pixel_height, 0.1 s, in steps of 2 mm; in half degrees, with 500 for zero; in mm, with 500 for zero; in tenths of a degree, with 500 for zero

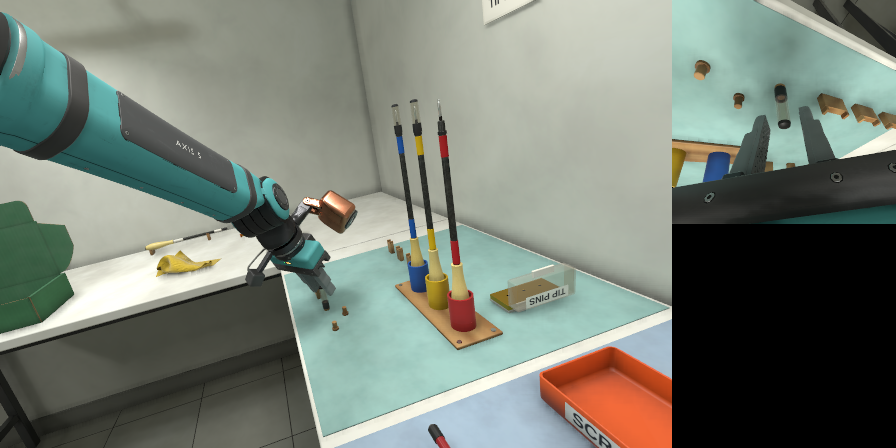R -91 307 636, 28 90 34, -78 0 63, 32. Base. Camera 1092, -6 28 96, 98 20 0

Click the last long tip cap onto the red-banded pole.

R322291387500500500500
